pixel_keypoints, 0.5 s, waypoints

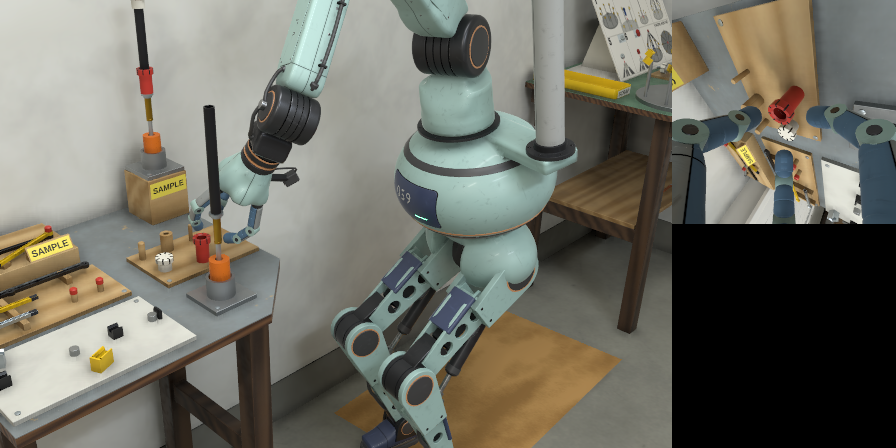R -199 -2 1337, -52 63 58, 1 68 -73, 45, tips 0 -31 147, 27 15 146, -26 15 146. Camera 669, 0 -90 -44

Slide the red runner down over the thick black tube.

R404440512374492509371529512t500502500i498499500m502499500
